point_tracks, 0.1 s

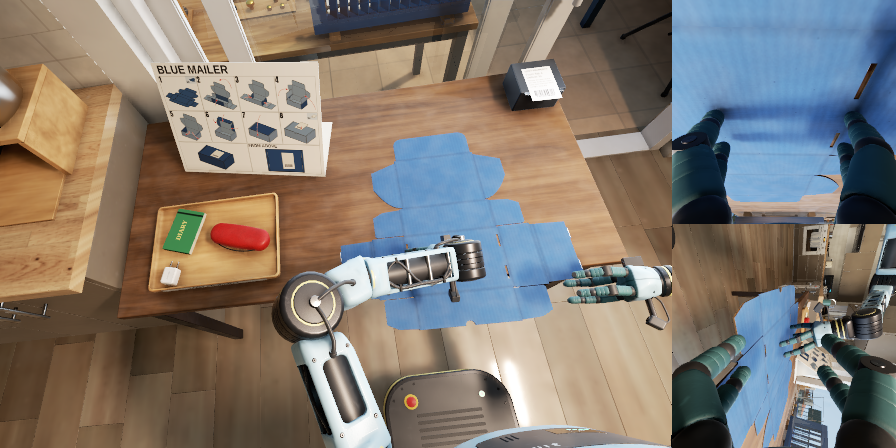R 510 135 747, -93 15 34, -37 -34 -86, 72, tips 18 -45 131, 19 44 132, -19 44 132, -19 -44 132. L 245 78 857, 6 6 100, -99 12 6, 112, tips 18 66 131, 19 -66 131, -19 -66 131, -19 66 131. Base. Camera 859, -10 -40 -91
0: (646.2, 281.4, 0.707)
1: (571.9, 290.8, 0.787)
2: (581.6, 282.5, 0.707)
3: (0.018, -0.045, 0.131)
4: (0.019, 0.044, 0.132)
5: (-0.019, 0.044, 0.132)
6: (-0.019, -0.044, 0.132)
10: (448.8, 257.3, 0.737)
11: (408.8, 258.5, 0.861)
12: (463.6, 252.3, 0.853)
13: (0.018, 0.066, 0.131)
14: (0.019, -0.066, 0.131)
15: (-0.019, -0.066, 0.131)
16: (-0.019, 0.066, 0.131)
base: (0.000, 0.000, 0.000)

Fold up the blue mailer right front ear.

0: (630.0, 289.1, 0.745)
1: (560.2, 298.5, 0.817)
2: (572.7, 289.7, 0.733)
4: (0.019, 0.046, 0.131)
5: (-0.019, 0.045, 0.131)
6: (-0.019, -0.046, 0.131)
10: (447.6, 258.2, 0.744)
11: (408.2, 259.2, 0.867)
12: (462.4, 253.2, 0.859)
